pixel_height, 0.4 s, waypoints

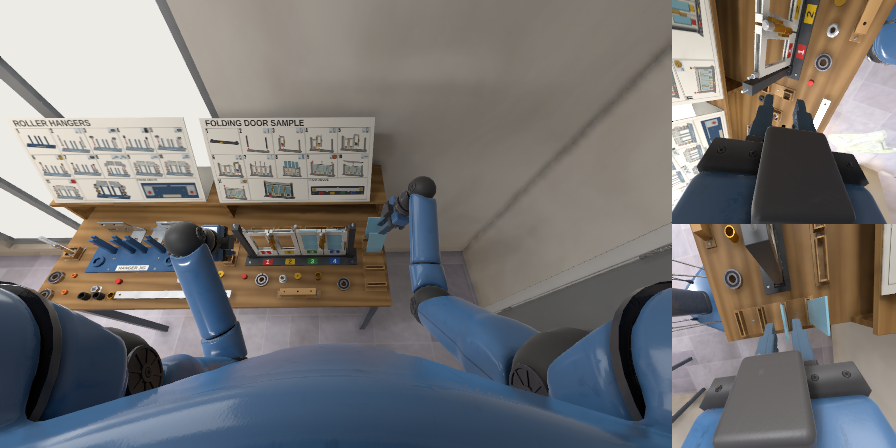R 165 741 448, -36 93 0, -1 0 100, 24. L -324 663 334, 0 92 39, 1 39 -92, 30. Base. Head 0 58. Camera 956, 0 85 53, 100 0 0

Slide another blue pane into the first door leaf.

R379232179500500505500 L229245293
